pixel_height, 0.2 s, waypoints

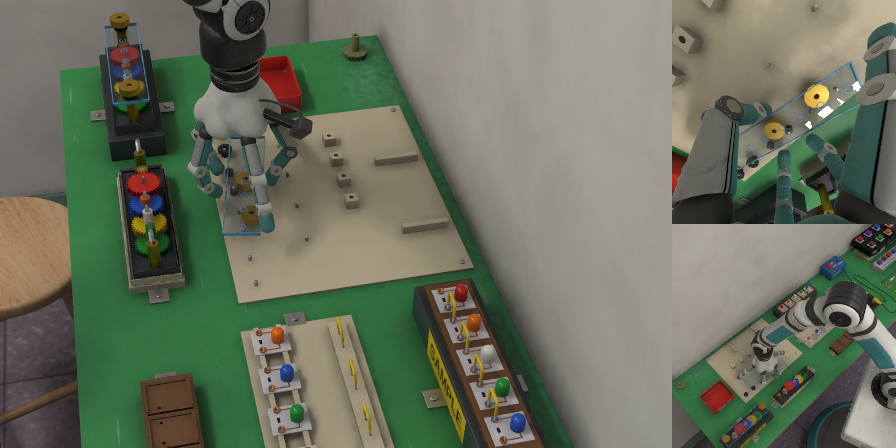R -114 875 1084, 0 100 0, -100 0 -3, 59, tips 0 -37 147, 112 -36 129, 22 30 147, -22 31 146, -113 -36 129. Base. Camera 904, 1 66 75, 100 -1 0

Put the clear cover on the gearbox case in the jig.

R240175029500500500491t500505500i500500500m497496500r503496500l500500500
